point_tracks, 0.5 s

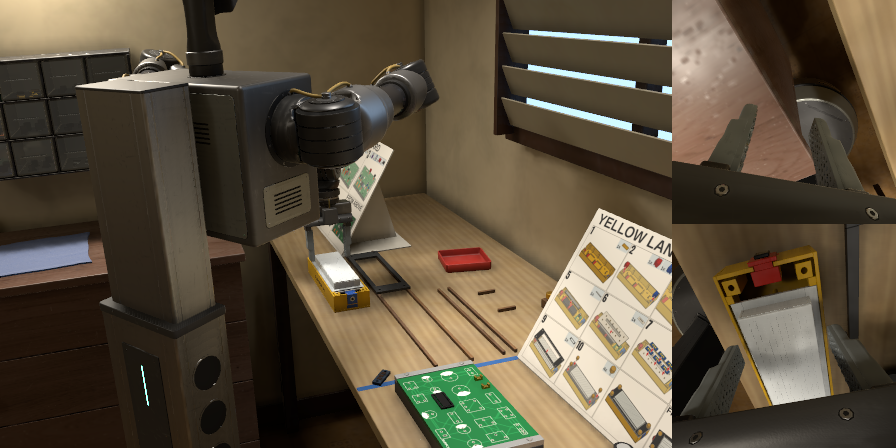R -15 69 1603, 8 98 20, 96 -12 24, 74. L -252 -22 1771, 5 95 32, 90 10 -43, 47. Base. Camera 1415, -6 -95 -32
0: (324.6, 202.1, 1.579)
1: (309.1, 255.2, 1.591)
2: (348.0, 249.7, 1.614)
10: (233.1, 169.7, 1.732)
11: (248.7, 215.9, 1.757)
12: (227.1, 213.5, 1.785)
base: (0.000, 0.000, 0.000)

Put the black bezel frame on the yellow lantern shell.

0: (365.5, 193.2, 1.536)
1: (345.0, 247.0, 1.559)
2: (390.2, 240.3, 1.585)
10: (233.0, 169.7, 1.732)
11: (248.7, 215.8, 1.756)
12: (227.1, 213.5, 1.785)
base: (0.000, 0.000, 0.001)
